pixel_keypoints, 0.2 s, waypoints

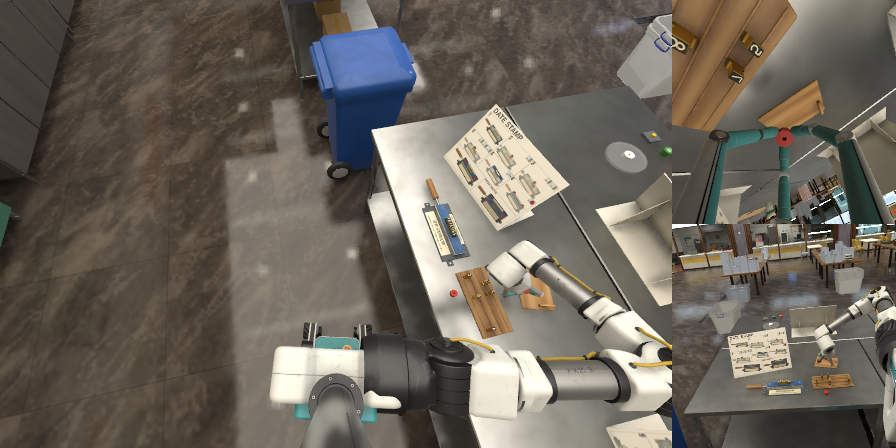R 668 231 1041, 64 34 69, 71 -61 -36, 21, tips 0 -16 198, 15 9 199, -15 9 199. Base. Camera 1997, -1 -42 -91

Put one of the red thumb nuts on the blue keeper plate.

R656544521650560533654551550t500513496i483490494m516491494 B500501500
